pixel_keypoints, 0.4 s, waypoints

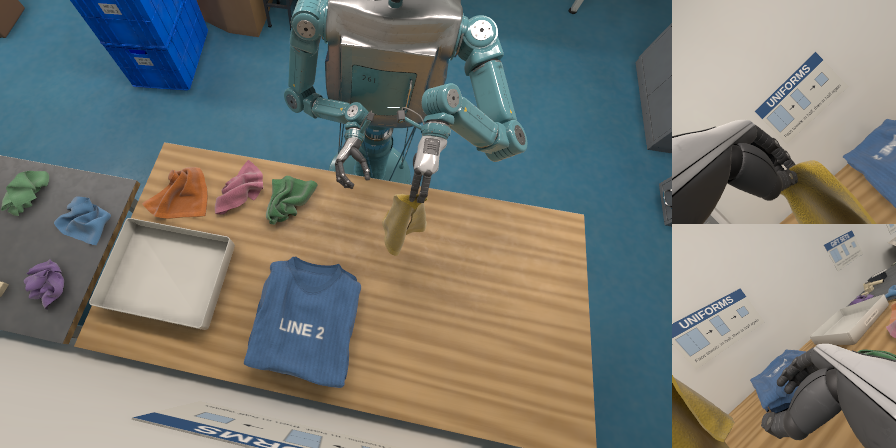R 70 -135 1115, 46 88 -12, -88 43 -17, 39, tips 15 20 125, 21 74 125, 4 74 125. L 191 -72 870, -10 79 61, 17 -59 79, 0, tips 17 -43 123, 21 -58 126, 3 -58 125. Base. Camera 1982, -1 -37 -93

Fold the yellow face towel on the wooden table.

R515385500537432494521440497t500501500i500499500m500500500 L590386500578452497578457503t504465479i498529485m501514493
